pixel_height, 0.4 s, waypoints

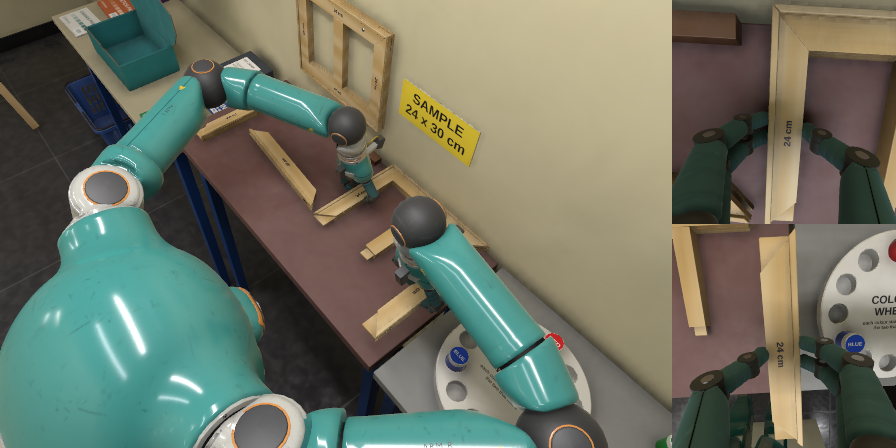R 152 743 403, 17 98 11, 62 -2 -79, 29, tips 0 -24 145, 12 22 146, -12 22 146. L 60 844 708, 16 98 14, 62 2 -78, 32, tips 0 26 145, 12 -23 146, -12 -23 146. Base. Camera 863, 0 81 59, 100 0 0

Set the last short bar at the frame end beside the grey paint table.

R429274069499499500485t500533484i500473488m500474489 L360187032500500500518t500511500i500490500m500489500 B500500500
